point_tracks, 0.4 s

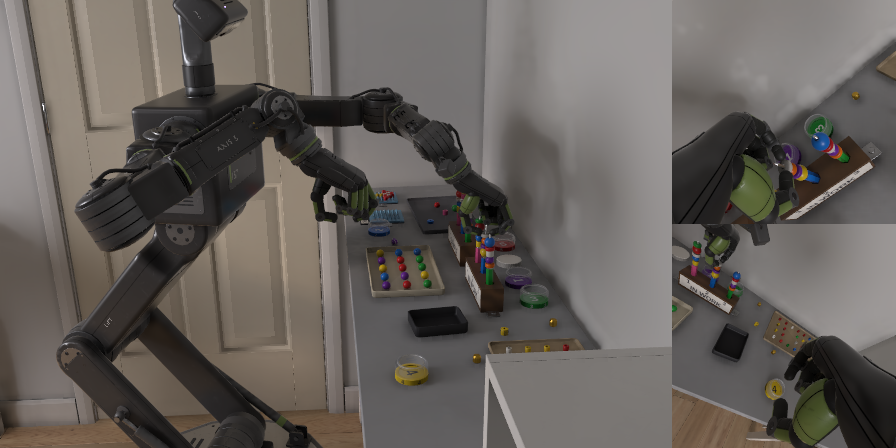R 16 1 1252, 4 94 34, 100 -1 -9, 13, tips 17 27 106, 18 67 107, 7 44 74, -10 40 66, -21 39 60. L 300 26 1490, 4 94 34, -100 2 7, 5, tips 17 -32 106, 18 -60 108, 7 -43 71, -10 -40 64, -22 -40 58. Base. Camera 660, -4 -94 -34
0: (341.4, 154.3, 1.211)
1: (334.5, 223.7, 1.254)
2: (354.0, 223.5, 1.251)
3: (0.017, 0.027, 0.106)
4: (0.018, 0.067, 0.107)
5: (0.007, 0.044, 0.074)
6: (-0.010, 0.040, 0.066)
7: (-0.021, 0.039, 0.060)
10: (486.9, 178.3, 1.448)
11: (478.8, 236.0, 1.491)
12: (491.5, 235.8, 1.489)
13: (0.017, -0.032, 0.106)
14: (0.018, -0.060, 0.108)
15: (0.007, -0.043, 0.071)
16: (-0.010, -0.040, 0.064)
17: (-0.022, -0.040, 0.058)
base: (0.000, 0.000, 0.000)

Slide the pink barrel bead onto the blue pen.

0: (341.4, 154.3, 1.211)
1: (334.5, 223.7, 1.254)
2: (354.1, 223.5, 1.251)
6: (-0.010, 0.041, 0.065)
10: (486.8, 177.8, 1.448)
11: (477.4, 235.6, 1.490)
12: (492.9, 235.3, 1.488)
13: (0.018, -0.028, 0.107)
14: (0.018, -0.065, 0.108)
15: (0.007, -0.043, 0.073)
16: (-0.010, -0.040, 0.065)
17: (-0.022, -0.040, 0.059)
